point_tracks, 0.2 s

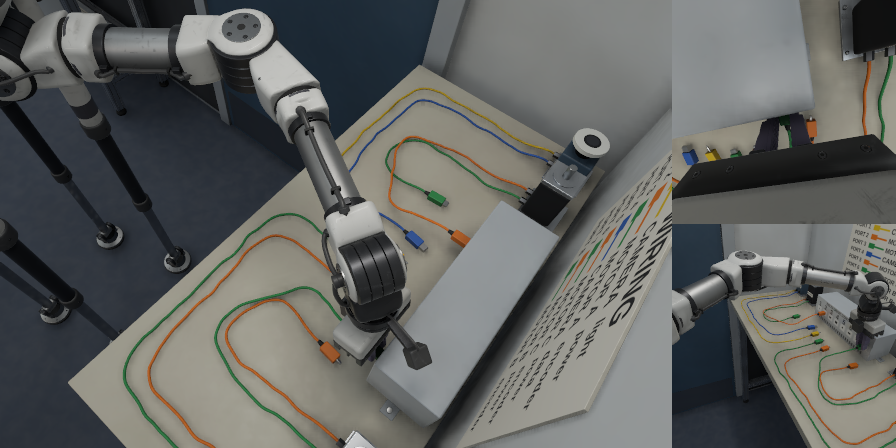R 56 183 698, 8 60 80, -64 64 -42, 16. Camera 751, 5 -50 -86
0: (371.6, 309.4, 0.602)
1: (380.0, 336.5, 0.705)
2: (365.5, 354.5, 0.690)

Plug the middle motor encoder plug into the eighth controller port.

0: (370.0, 308.0, 0.602)
1: (376.0, 339.9, 0.701)
2: (367.8, 350.0, 0.693)
